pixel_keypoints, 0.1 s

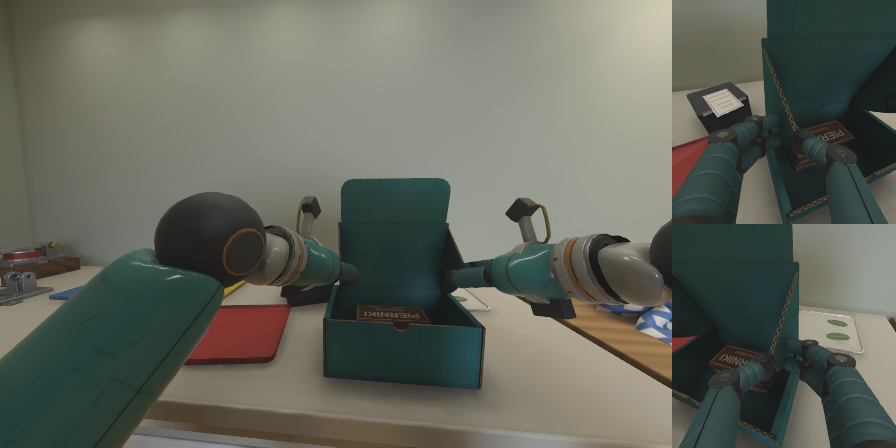R 195 82 352, -22 26 94, 97 -5 24, 0, tips 0 -10 146, 12 8 146, -12 6 146. L 5 79 372, 41 29 87, 90 7 -44, 1, tips 0 8 146, 12 -12 147, -12 -8 146. Base. Camera 256, 0 -100 -9

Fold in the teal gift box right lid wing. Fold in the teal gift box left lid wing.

R706590485616593488627591488t500509496i500493498m500496498 L463574483507586489498583484t500492496i500510497m500500500 B500500500
